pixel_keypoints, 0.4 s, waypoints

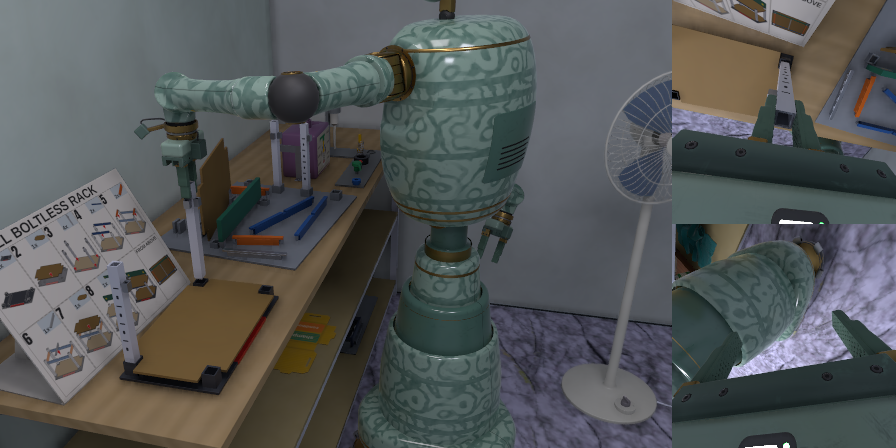R 495 107 2041, -33 94 5, 62 18 76, 110. L -318 -74 1353, 1 91 42, 24 -41 88, 20. Base. Camera 1566, -2 -91 -42

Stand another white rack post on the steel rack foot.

L348381507356457500352462513 B500500500
